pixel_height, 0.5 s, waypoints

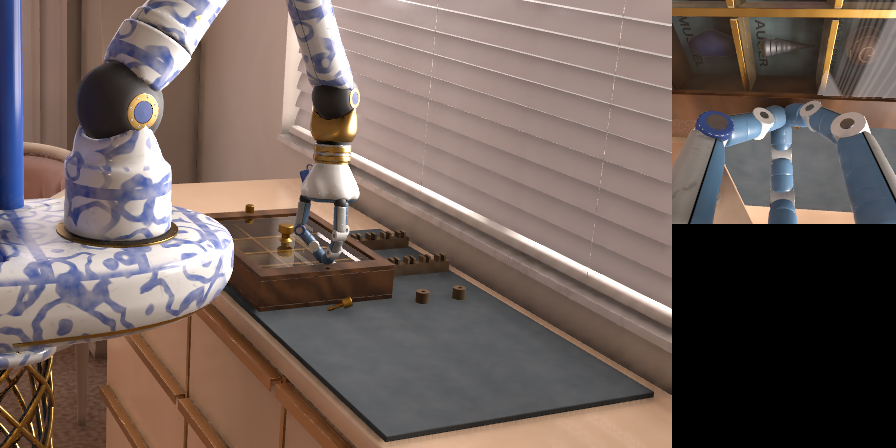R 20 530 1667, 1 99 -15, 100 -2 -7, 0, tips 0 -6 143, 6 4 144, -9 2 143. Base. Camera 614, 2 27 96, 100 -7 0

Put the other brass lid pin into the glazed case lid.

R325255084500500500522t500487504i511505502m492507503 B500500500
